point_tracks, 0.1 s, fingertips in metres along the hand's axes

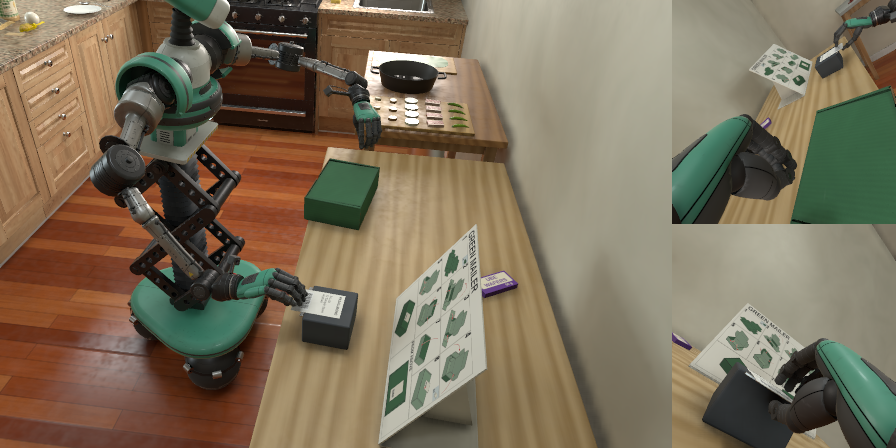R -89 174 1241, 82 54 17, 53 -64 -56, 19, tips 15 31 125, 21 65 125, 4 64 125, -13 64 122, -28 66 109. L 86 -255 1703, 4 96 27, -24 -25 94, 0, tips 14 -42 124, 21 -52 126, 4 -50 125, -13 -51 121, -28 -53 109. Base. Camera 935, 5 -82 -57
0: (253.3, 270.5, 1.221)
1: (292.9, 302.1, 1.252)
2: (301.0, 292.8, 1.230)
3 thumb: (0.015, 0.031, 0.125)
4 index: (0.021, 0.065, 0.125)
5 middle: (0.004, 0.064, 0.125)
6 ring: (-0.013, 0.064, 0.122)
7 little: (-0.028, 0.066, 0.109)
10: (360.7, 105.4, 1.671)
11: (360.8, 143.3, 1.712)
12: (362.6, 144.0, 1.693)
13 thumb: (0.014, -0.042, 0.124)
14 index: (0.021, -0.052, 0.126)
15 middle: (0.004, -0.050, 0.125)
16 ring: (-0.013, -0.051, 0.121)
17 little: (-0.028, -0.053, 0.109)
base: (0.000, 0.000, 0.000)

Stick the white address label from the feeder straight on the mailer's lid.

0: (253.2, 270.5, 1.221)
1: (293.7, 301.1, 1.250)
2: (300.1, 293.9, 1.233)
3 thumb: (0.015, 0.036, 0.125)
4 index: (0.021, 0.061, 0.125)
5 middle: (0.004, 0.059, 0.125)
6 ring: (-0.013, 0.058, 0.122)
7 little: (-0.028, 0.061, 0.109)
10: (360.7, 105.4, 1.671)
11: (360.7, 143.3, 1.712)
12: (362.5, 144.0, 1.693)
13 thumb: (0.015, -0.045, 0.123)
14 index: (0.021, -0.049, 0.125)
